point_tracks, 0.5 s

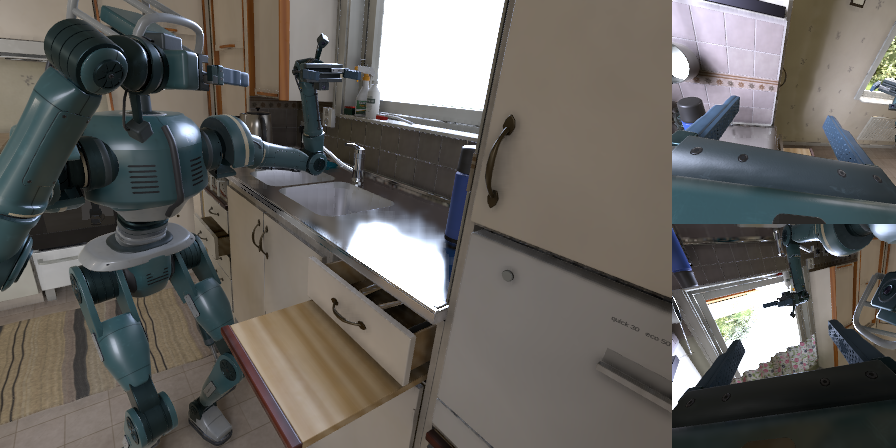R -206 -239 591, 34 -26 91, -94 -16 31, 110. L 3 -385 940, 45 41 -79, -89 18 -42, 110. Camera 1289, 6 -93 -36
0: (150.6, 67.5, 0.482)
1: (243.5, 78.5, 0.571)
2: (177.2, 75.7, 0.611)
10: (317.0, 71.1, 1.035)
11: (313.2, 74.9, 0.913)
12: (357.7, 74.7, 0.967)

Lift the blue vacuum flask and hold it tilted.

0: (150.4, 67.6, 0.483)
1: (242.7, 87.7, 0.576)
2: (177.4, 67.1, 0.607)
10: (320.3, 73.9, 1.021)
11: (318.5, 77.4, 0.898)
12: (362.4, 79.0, 0.958)
